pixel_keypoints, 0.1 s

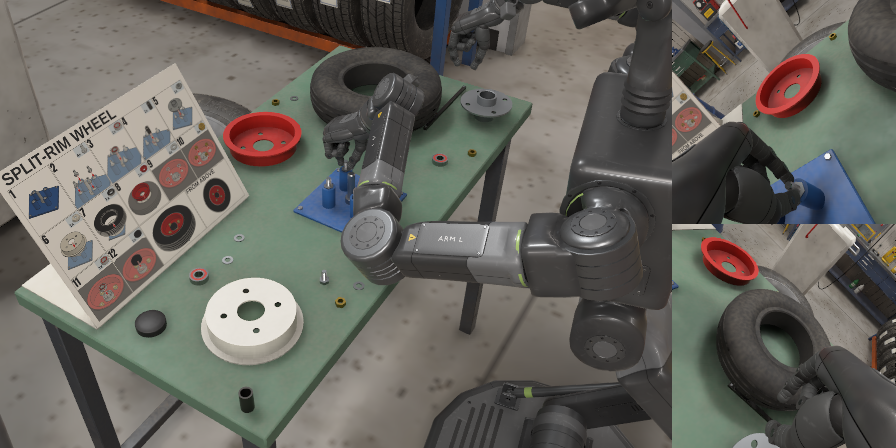R 284 -354 1569, 0 75 66, -92 -26 29, 11, tips 15 28 125, 15 65 125, 6 43 73, -10 40 66, -21 39 60. L 19 -126 1448, -4 73 68, 87 36 -34, 0, tips 15 -35 125, 16 -56 126, 6 -44 68, -10 -42 60, -21 -40 55. Base. Camera 940, 0 -75 -66

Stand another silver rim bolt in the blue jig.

R635180500633259501622255499t500499500i500500500m500500500r500500500l501500500 L511331500514409500503402501t500502500i500499500m500500500r500500499l500500500 B500500500
